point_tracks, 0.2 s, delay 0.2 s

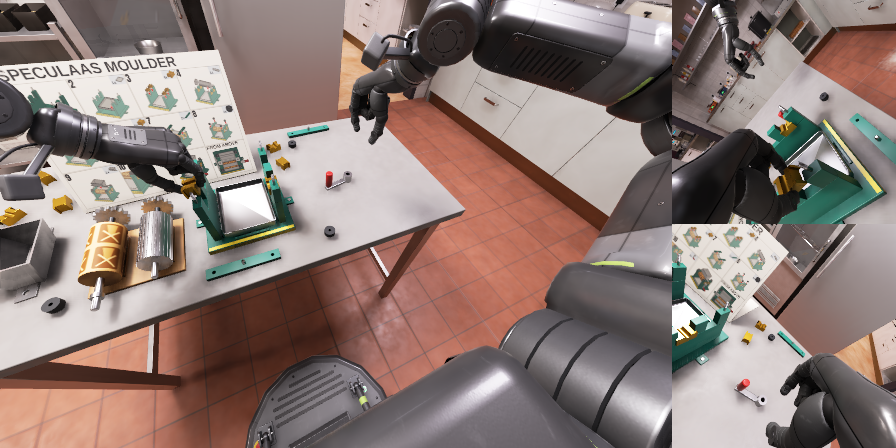R 60 -193 466, -6 60 80, -55 -69 48, 22, tips 15 21 124, 15 73 125, 7 44 74, -10 40 66, -21 39 59. L -283 -75 431, -1 39 92, -91 37 -17, 10, tips 16 -30 124, 16 -65 125, 7 -45 63, -10 -43 56, -22 -41 51. Base. Camera 1266, 6 -60 -80
0: (375.2, 63.2, 0.371)
1: (370.0, 135.6, 0.456)
2: (357.7, 125.7, 0.477)
3: (0.015, 0.021, 0.124)
4: (0.015, 0.073, 0.125)
5: (0.007, 0.044, 0.074)
6: (-0.010, 0.040, 0.066)
7: (-0.021, 0.039, 0.059)
10: (138.0, 137.9, 0.320)
11: (179.6, 186.8, 0.428)
12: (195.4, 181.6, 0.433)
13: (0.016, -0.030, 0.124)
14: (0.016, -0.065, 0.125)
15: (0.007, -0.045, 0.063)
16: (-0.010, -0.043, 0.056)
17: (-0.022, -0.041, 0.051)
base: (0.000, 0.000, 0.000)

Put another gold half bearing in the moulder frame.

0: (375.3, 63.3, 0.370)
1: (370.2, 135.7, 0.456)
2: (357.8, 125.7, 0.477)
3: (0.015, 0.022, 0.124)
4: (0.015, 0.072, 0.125)
7: (-0.021, 0.040, 0.059)
10: (140.5, 137.7, 0.323)
11: (183.8, 185.4, 0.432)
12: (194.4, 181.9, 0.435)
13: (0.017, -0.044, 0.120)
14: (0.018, -0.051, 0.121)
16: (-0.010, -0.044, 0.056)
17: (-0.021, -0.041, 0.051)
